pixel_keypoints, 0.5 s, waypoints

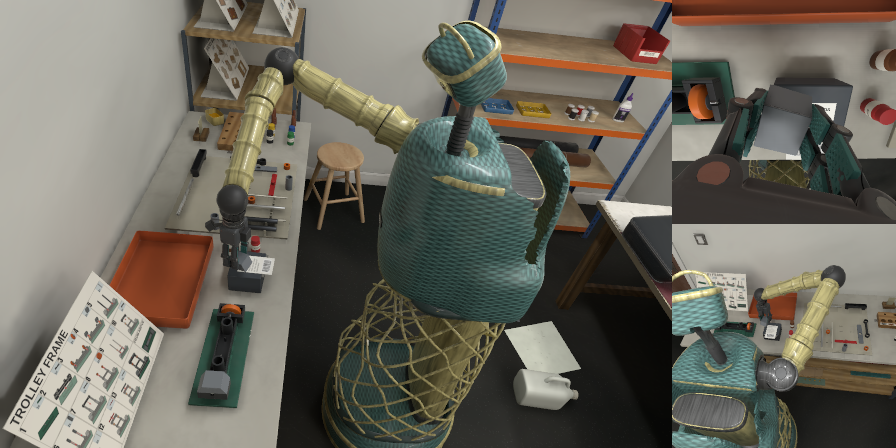R -318 104 1475, -10 75 66, 31 -60 74, 48. Base. Camera 1223, 10 -75 -65

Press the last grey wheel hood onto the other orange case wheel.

R390552440389605444394583442 B500500500
